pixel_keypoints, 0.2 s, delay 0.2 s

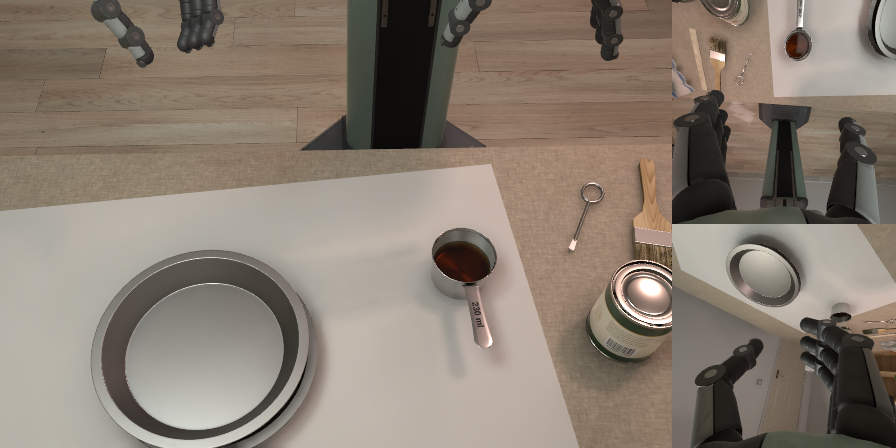R -167 -187 702, 28 91 30, 70 -41 58, 43, tips 0 -34 145, 23 27 147, 0 27 147, -23 27 147. L 189 -188 676, 1 56 83, -100 2 0, 126, tips 0 76 145, 23 -74 147, 0 -74 147, -23 -74 147. Camera 781, -1 -56 -83

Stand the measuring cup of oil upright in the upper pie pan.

R304116539334269509373254517t500505499i500499500m500499500r500499500 L723095500617214500766209500
